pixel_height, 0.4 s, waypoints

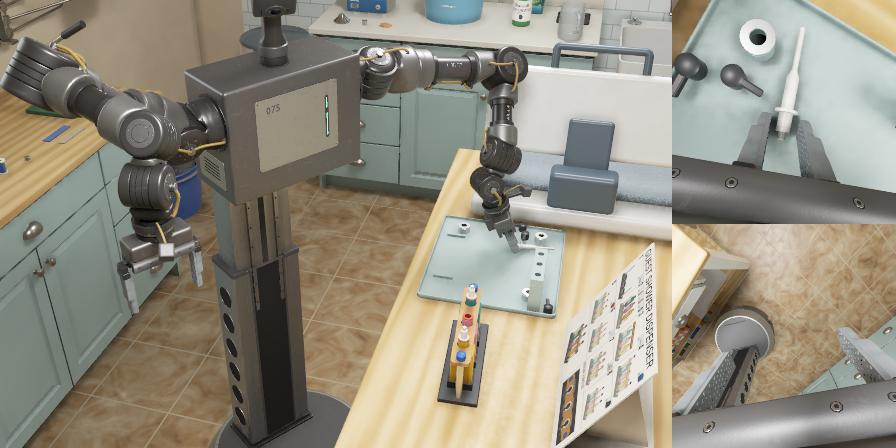R -314 823 1102, 0 100 0, -80 0 -60, 110. L 447 1207 1794, 42 91 0, -2 0 -100, 28. Base. Camera 1230, -1 53 85, 100 3 0

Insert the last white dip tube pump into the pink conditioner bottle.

R165291407 L513244023499499500472 B500500500
